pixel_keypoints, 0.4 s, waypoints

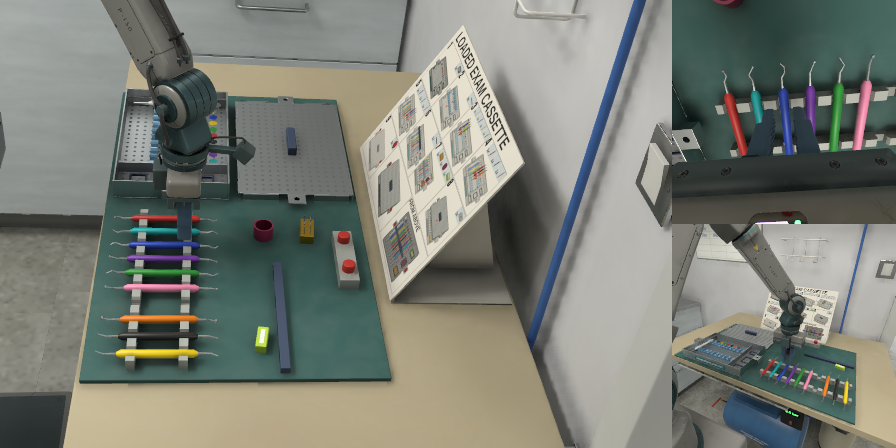R -230 3 1417, -10 79 61, 9 62 -78, 19. Base. Camera 949, 10 -79 -61

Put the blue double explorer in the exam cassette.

R364406501363490502364516500 B500500500
